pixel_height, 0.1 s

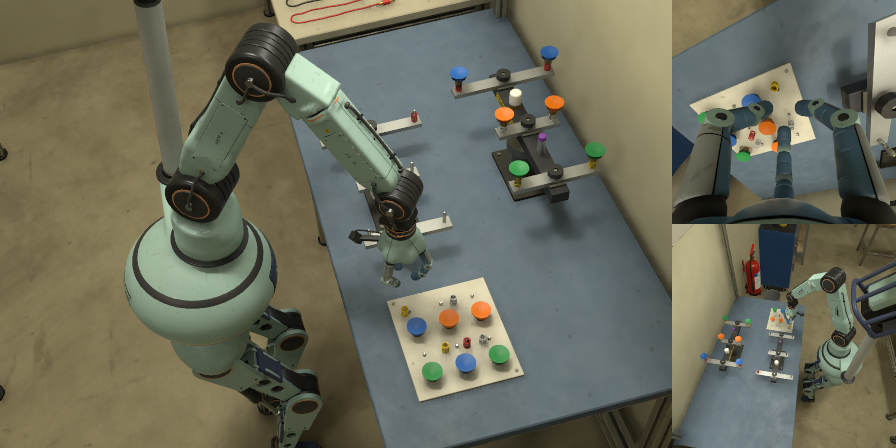R 0 1463 1033, 0 100 1, 62 -1 78, 31, tips 0 -23 146, 20 11 147, -20 12 147. Base. Camera 1597, -7 78 62, 100 9 0

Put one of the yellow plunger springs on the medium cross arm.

R402291097499508500501t500500500i500500500m500500500 B500500500
